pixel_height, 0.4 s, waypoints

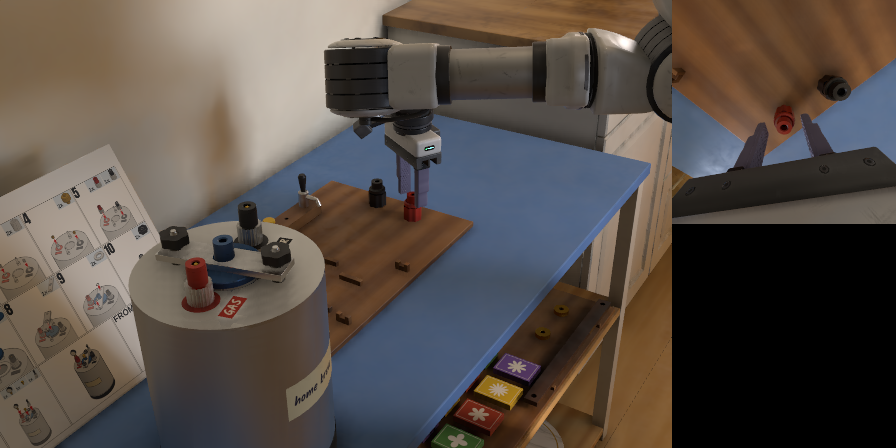R 96 717 1313, 0 100 -1, -42 1 91, 47. Base. Camera 776, -2 51 86, 100 5 0

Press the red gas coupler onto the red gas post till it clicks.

R412206032500500501500 B500500500
